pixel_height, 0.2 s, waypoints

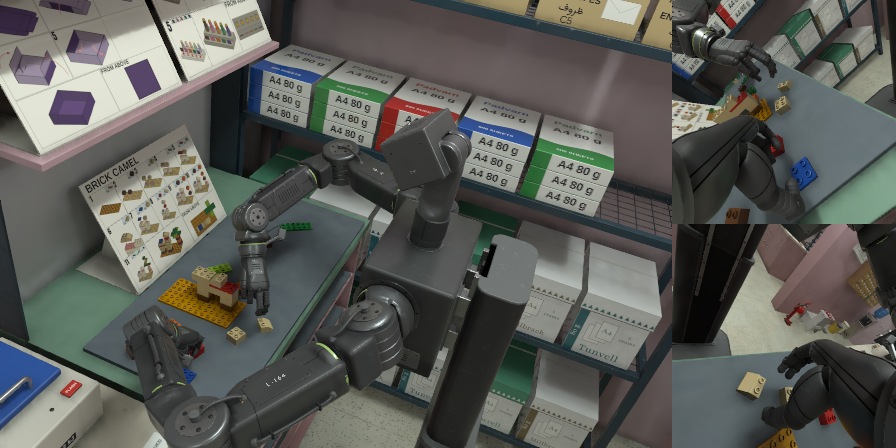R -49 941 1034, -1 100 0, 30 0 -95, 44, tips 13 11 104, 20 67 105, 6 68 105, -8 33 55, -18 33 50. L -177 968 854, 0 100 0, -39 0 -92, 26, tips 13 -13 91, 13 -66 91, 5 -36 62, -9 -34 55, -17 -33 50. Base. Camera 1024, 8 56 83, 99 -14 0

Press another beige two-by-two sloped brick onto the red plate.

R264314058500487500499t500500500i500500500m500499500r500500500l500500499 L186363056500501500501t500500500i499499500m500500500r500501500l500500500 B500501500
